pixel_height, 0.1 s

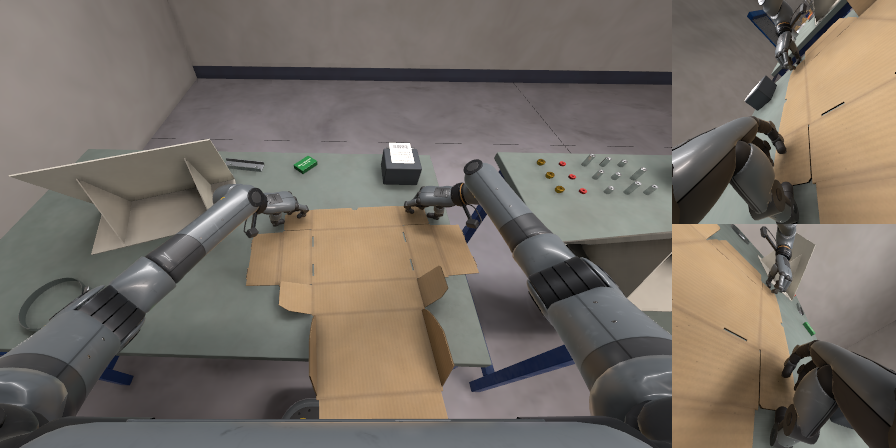R 266 654 555, -11 97 22, -91 -19 36, 24, tips 14 17 108, 26 72 109, 6 44 75, -13 40 67. L -140 654 534, 9 97 23, -88 19 -45, 24, tips 15 -18 108, 26 -72 109, 6 -44 75, -13 -40 67. Base. Head 0 52. Camera 660, 0 79 62, 100 0 0

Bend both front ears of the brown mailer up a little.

R416214000499500501485t506505499i500500500m500500500r500500500 L293219001500500498486t504497500i500499500m500500500r500500500 B500500500
